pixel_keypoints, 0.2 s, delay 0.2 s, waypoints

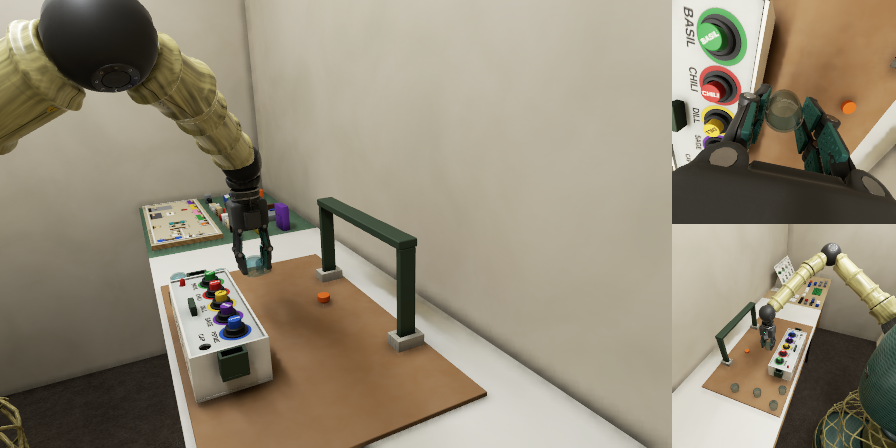R -189 87 1035, 7 95 30, 90 -18 39, 42. Base. Camera 538, -5 -95 -30

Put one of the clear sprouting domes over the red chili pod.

R392475477386556478411548476 B500500500
